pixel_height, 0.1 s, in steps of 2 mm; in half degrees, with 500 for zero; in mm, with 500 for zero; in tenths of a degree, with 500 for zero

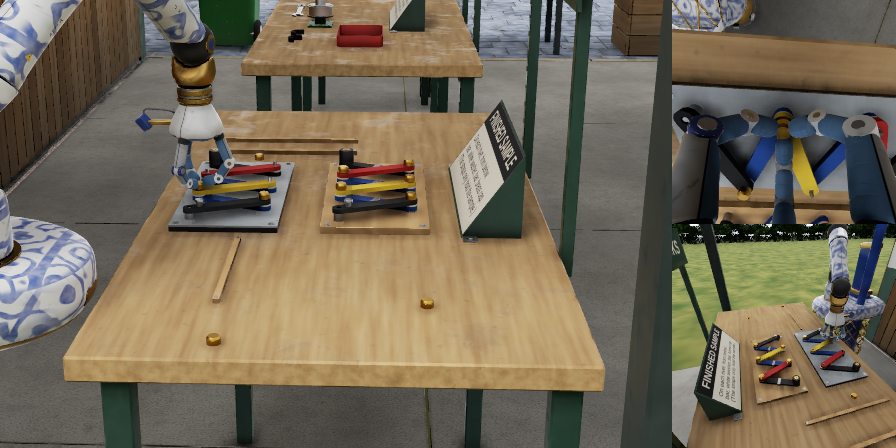R -241 594 1871, 0 100 0, 48 0 88, 13, tips 0 -15 133, 12 7 132, -12 7 132. Base. Camera 1491, 0 34 94, 100 0 0

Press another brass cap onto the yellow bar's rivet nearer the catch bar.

R198186447500500500487t500521482i475484474m525485473 B500500500
